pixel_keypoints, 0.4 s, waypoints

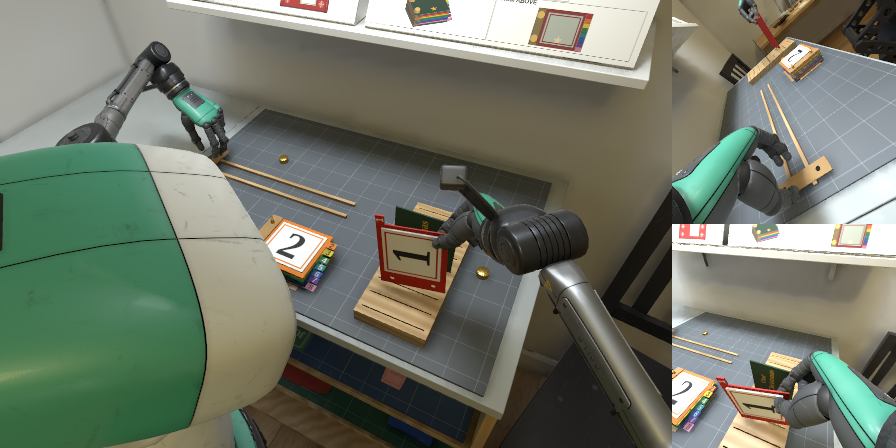R 154 21 646, -43 42 80, 48 -65 59, 0, tips 15 39 123, 17 54 125, 7 45 63, -10 43 56, -22 42 51. L -303 -180 1055, 6 70 71, -88 -31 37, 35, tips 15 -22 125, 24 -71 126, 6 -72 126, -10 -40 66, -22 -39 60. Base. Camera 667, -6 -70 -71

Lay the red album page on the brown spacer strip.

R664450480600515483606502483t501511497i501489496m500500500r500501500l501499501 L360325508365387507383395508t500500500i500500500m500500500r500500500l500500500 B500500500
